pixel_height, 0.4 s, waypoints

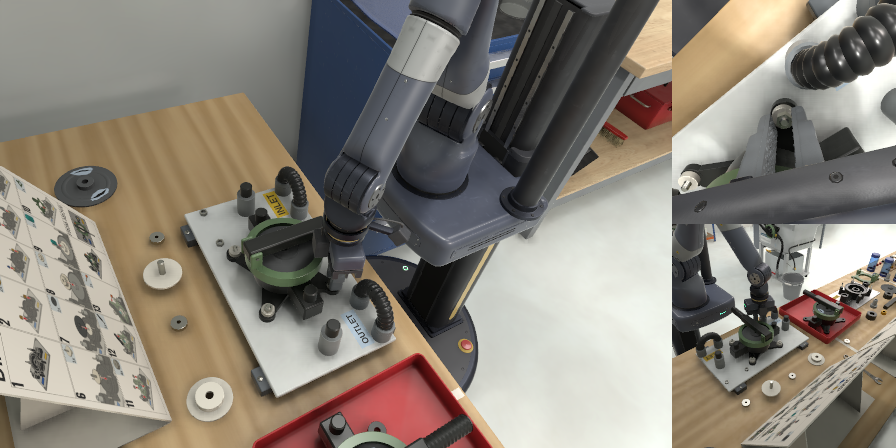R 90 707 519, 0 100 0, 17 0 -99, 17. Base. Camera 740, 10 74 67, 99 -13 0

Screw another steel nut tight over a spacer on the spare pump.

R334276033499392500500
